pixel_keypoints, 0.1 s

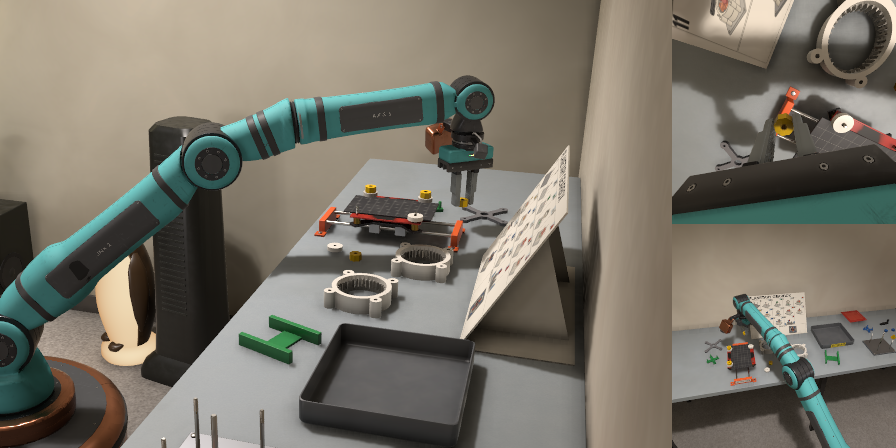R 276 -54 1783, -2 93 36, -91 13 -39, 24. Base. Camera 687, 2 -94 -35

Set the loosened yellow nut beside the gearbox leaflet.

R645390501648467499632470503 B500500500
